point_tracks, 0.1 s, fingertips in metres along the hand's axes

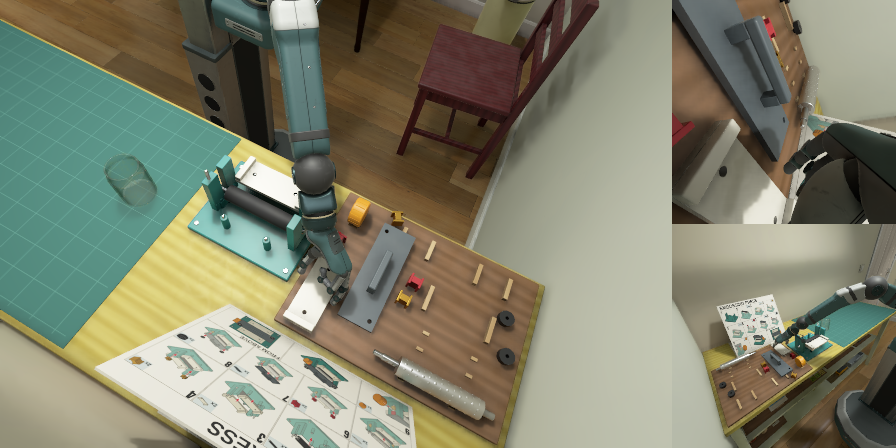R -36 124 767, -42 71 57, 72 64 -26, 52, tips 15 1 124, 15 93 125, 6 43 74. Base. Camera 790, 9 -45 -89
0: (342.7, 243.9, 0.699)
1: (305.1, 271.7, 0.777)
2: (330.3, 295.8, 0.758)
3 thumb: (0.015, 0.001, 0.124)
4 index: (0.015, 0.093, 0.125)
5 middle: (0.006, 0.043, 0.074)
base: (0.000, 0.000, 0.000)

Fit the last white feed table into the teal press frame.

0: (342.7, 245.2, 0.706)
1: (305.4, 272.5, 0.784)
2: (330.4, 296.6, 0.764)
